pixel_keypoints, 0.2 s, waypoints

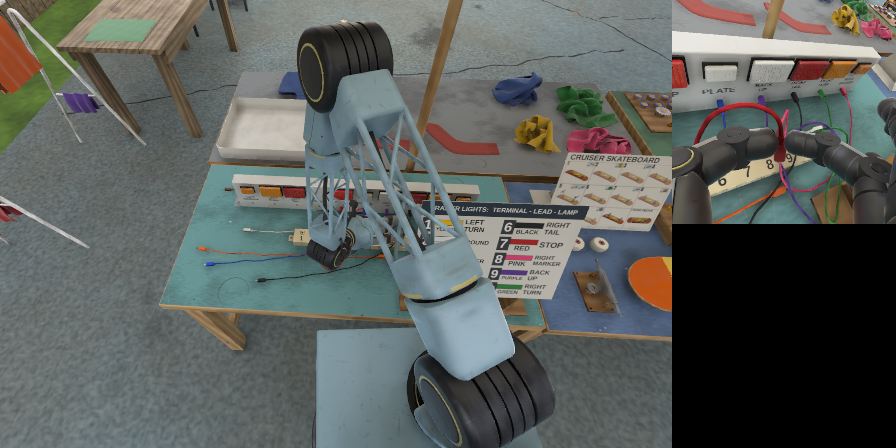R 125 -14 1048, 53 -30 79, 85 21 -49, 4, tips 0 -17 158, 30 95 176, 0 10 161, -30 94 176. Base. Head -2 57. Camera 1909, 0 -55 -84

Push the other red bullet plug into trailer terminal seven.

R516515559533495545537497551t500510495i500500500m500484490r500500500 E499500
